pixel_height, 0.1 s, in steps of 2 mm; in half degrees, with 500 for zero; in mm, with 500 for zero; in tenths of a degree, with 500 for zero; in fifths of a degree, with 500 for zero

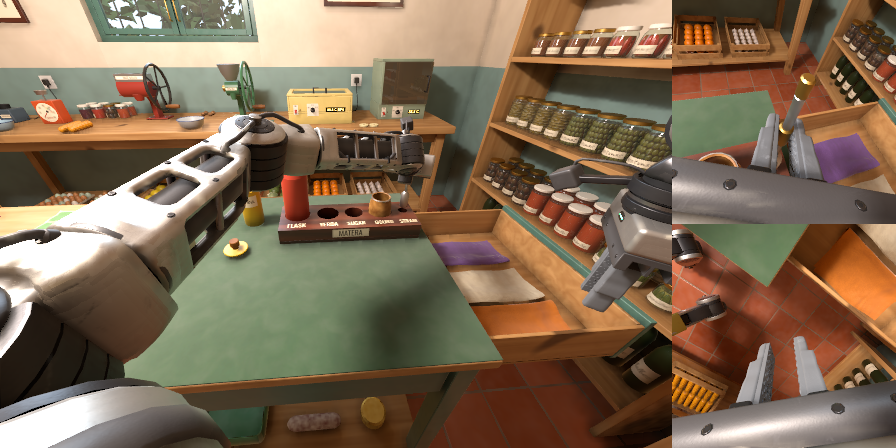R 335 254 214, 2 100 -1, 59 0 80, 22. L 201 267 643, 31 51 80, 93 0 -36, 12. Base. Head 35 34. Camera 1235, 0 57 82, 100 0 0

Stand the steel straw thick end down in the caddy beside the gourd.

R595291491 L408171483500500500496
